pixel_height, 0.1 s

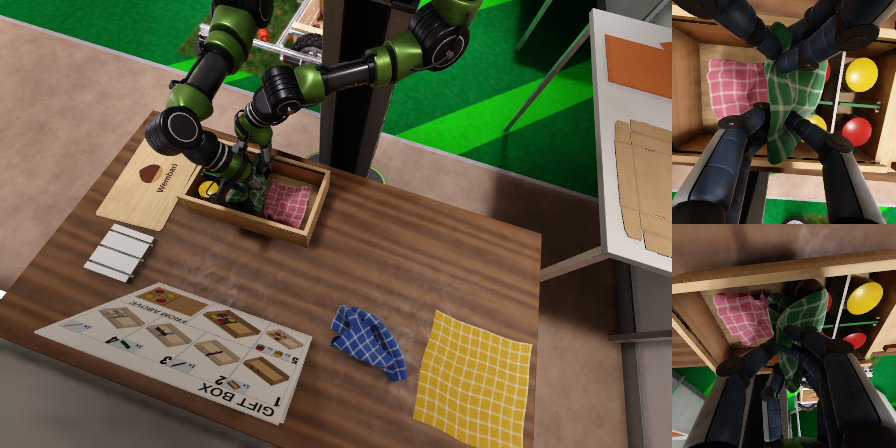R -175 658 396, 6 98 21, -96 0 29, 0, tips 0 -6 146, 12 8 147, -12 6 148. L -164 677 463, -9 95 -29, -96 0 29, 0, tips 0 8 146, 12 -6 148, -12 -4 148. Base. Camera 813, 6 91 41, 100 -7 0

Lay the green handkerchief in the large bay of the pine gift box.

R253189148500500500500t500510496i500492497m500491496 L261170131500500500500t500477488i500517491m500519490 B500500500
